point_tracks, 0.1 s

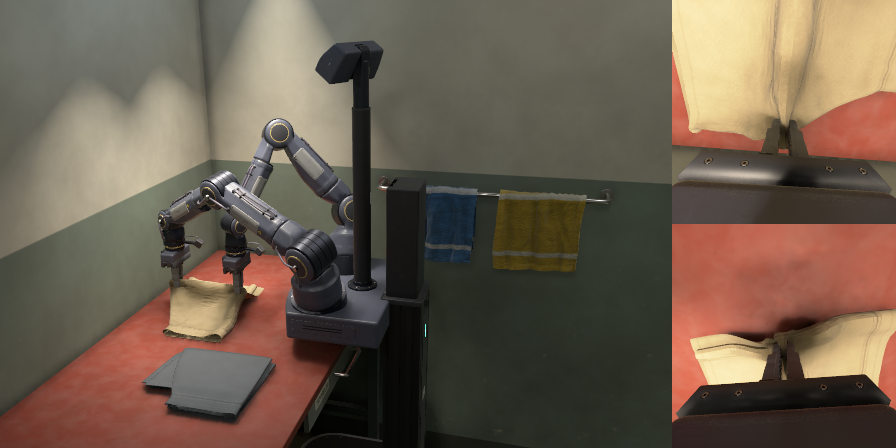R -314 210 2118, 1 95 32, -28 31 -91, 7. L -522 194 2176, 2 95 32, -28 31 -91, 11. Base. Camera 1768, -2 -95 -32
0: (235.5, 253.5, 2.080)
1: (239.5, 286.6, 2.130)
2: (236.1, 289.9, 2.106)
10: (174.0, 247.7, 2.138)
11: (175.1, 283.4, 2.162)
12: (179.8, 279.7, 2.190)
base: (0.000, 0.000, 0.000)

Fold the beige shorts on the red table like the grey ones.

0: (235.0, 245.2, 2.070)
1: (239.3, 278.6, 2.121)
2: (235.6, 281.9, 2.096)
10: (173.2, 239.4, 2.130)
11: (174.6, 275.0, 2.157)
12: (178.6, 272.0, 2.180)
